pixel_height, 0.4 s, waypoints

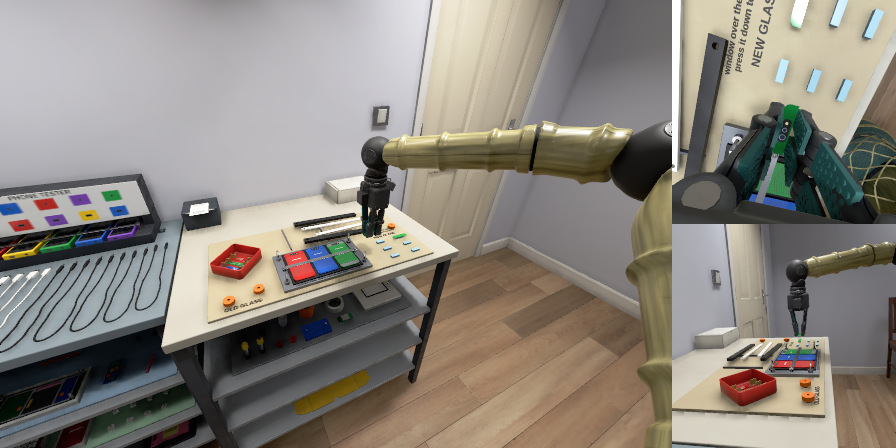R 109 391 654, 0 100 0, 40 0 -91, 13. Camera 475, 0 50 87, 100 0 0

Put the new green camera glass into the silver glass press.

R340230078500500499498
